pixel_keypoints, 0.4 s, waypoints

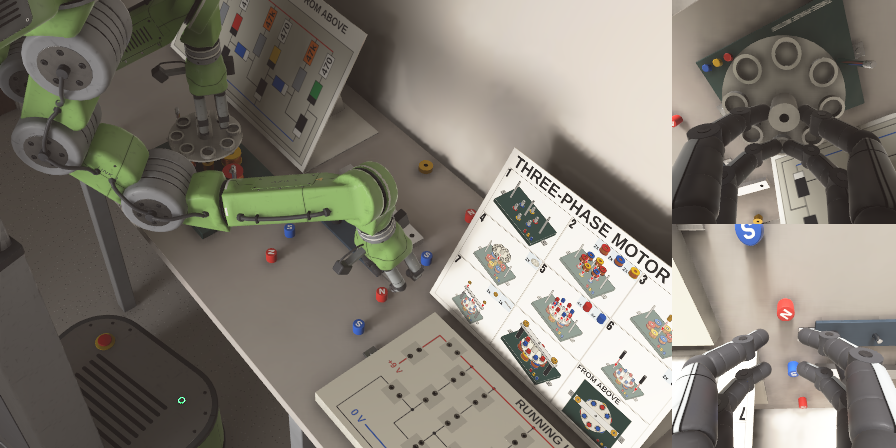R 97 79 1470, 22 49 84, -62 -60 51, 26, tips 19 -21 146, 18 21 146, -18 20 146, -18 -21 147. L -224 -188 1589, 0 66 76, -22 -74 64, 23, tips 19 19 147, 18 -20 147, -18 -9 143, -18 7 143. Base. Camera 2005, 0 -66 -75

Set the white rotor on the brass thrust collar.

R539525505562588504544562505t500499500i500500500m500500500r500500500 L370267500376337497378352503t500494498i500508498m500497501r500503501 B500500500
